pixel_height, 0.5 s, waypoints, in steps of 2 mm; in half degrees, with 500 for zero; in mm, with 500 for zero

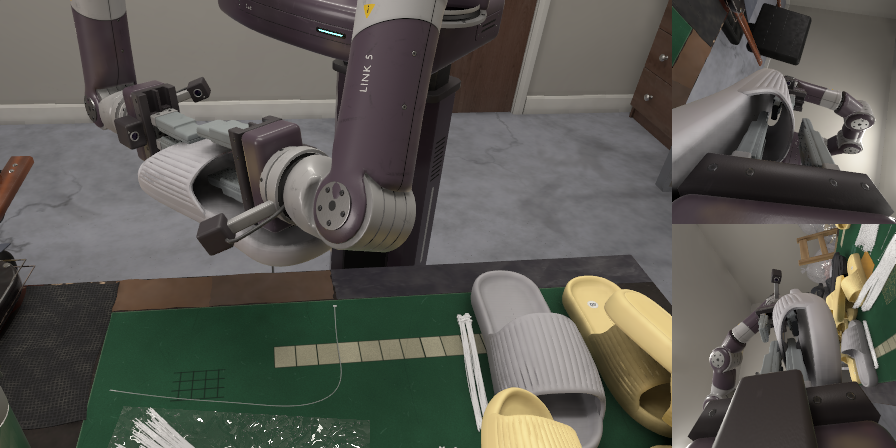R -149 331 583, 67 -15 -73, 9 99 -11, 12. L -113 315 533, -65 22 73, -15 -98 16, 44. Camera 1349, 2 60 80, 100 -4 0

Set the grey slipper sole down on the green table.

R195143509500500499488 L231157520500500500500
